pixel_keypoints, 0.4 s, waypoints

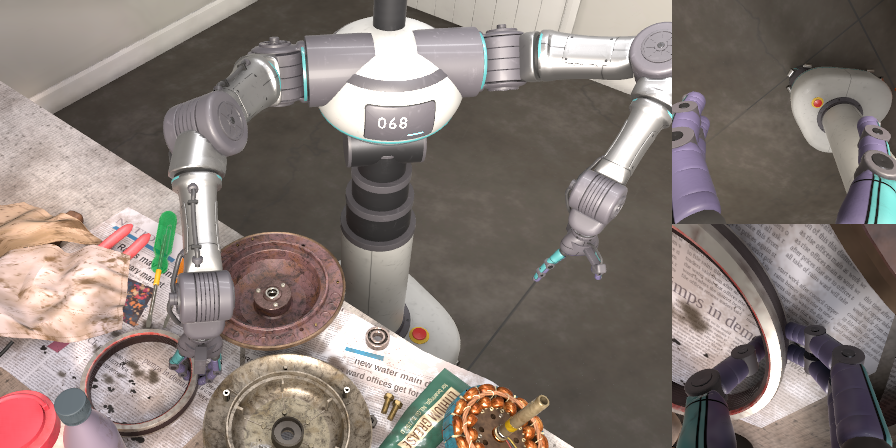R -190 207 925, -19 70 69, 98 6 21, 8, tips 0 -14 96, 8 6 97, -8 5 97. L 373 80 1088, 0 69 72, -99 8 -8, 83, tips 0 50 96, 8 -49 97, -8 -49 97. Camera 825, 0 -69 -72

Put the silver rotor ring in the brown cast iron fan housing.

R370643498354720497368721496t500535470i500472477m500472477 L749496500
